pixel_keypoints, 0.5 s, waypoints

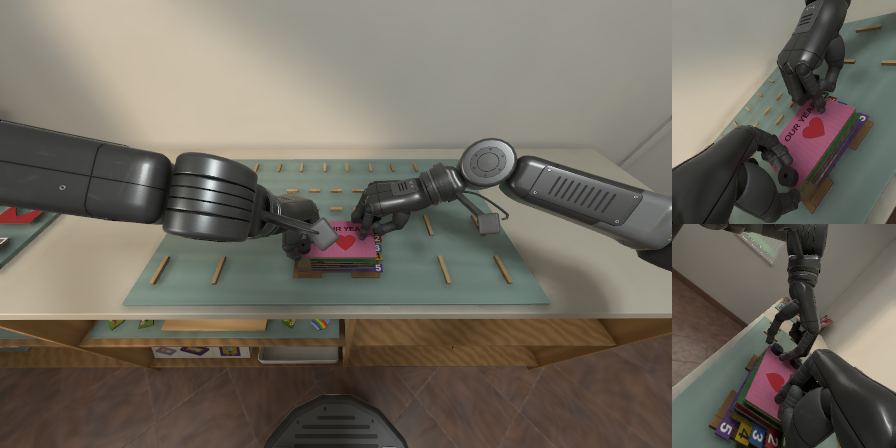R 57 21 438, -35 62 70, -94 -23 -27, 0, tips 21 44 80, 17 50 125, 6 43 74, -10 40 66, -22 39 60. L -61 39 415, 0 67 75, -36 70 -62, 30, tips 15 -24 124, 24 -70 126, 7 -68 125, -10 -40 66, -22 -39 60. Base. Head 0 36. Camera 419, 0 -66 -75

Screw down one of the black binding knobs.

R561451509532518507523515507t500500500i499503500m500500501r500500500l500500500 L458456500476543504459516497t500500500i500500500m499498500r500500500l500500500 B500500500
